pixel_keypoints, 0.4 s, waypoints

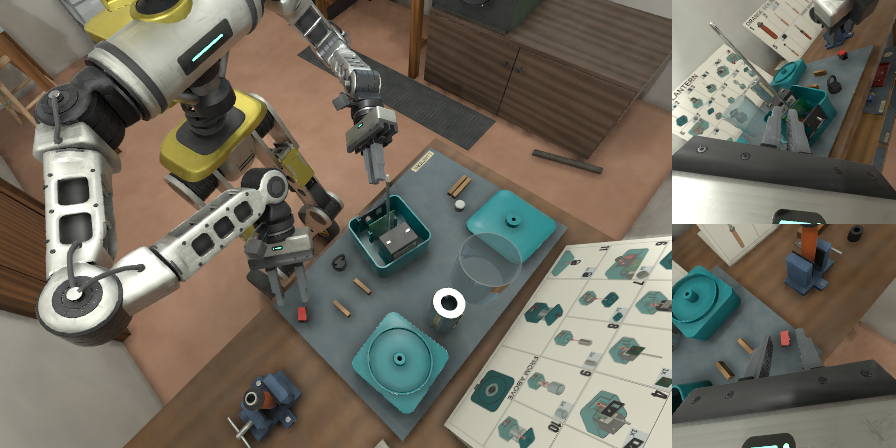R -80 132 652, 18 93 31, -98 18 4, 33. L 80 -94 700, 10 96 -27, -54 28 80, 9. Base. Camera 707, -14 -47 -87

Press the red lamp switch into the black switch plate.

R446518526472605516445610519 L581339353563438432578441428 B500500500
